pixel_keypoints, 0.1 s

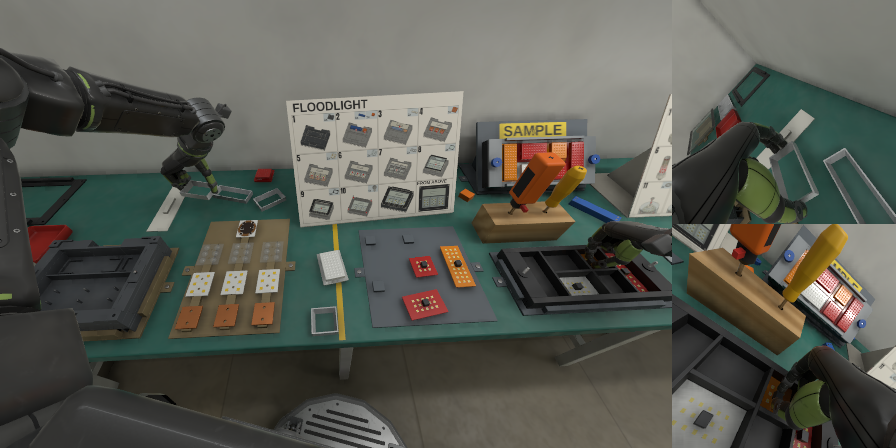R 578 79 573, 1 67 74, -1 -74 67, 1, tips 16 36 124, 16 58 125, 7 45 63, -10 43 56, -22 42 51. L -359 -97 668, 0 67 74, 98 16 -14, 74, tips 15 -3 124, 23 -93 126, 6 -92 125, -10 -43 56, -22 -42 51. Base. Head 12 48. Camera 507, 0 -67 -74

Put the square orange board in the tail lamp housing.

R806495493760553498756545490t500499500i500501500m500500500r500500500l501499500 L341381500375446502348440499t499490500i499502500m500508500r500501500l501501501
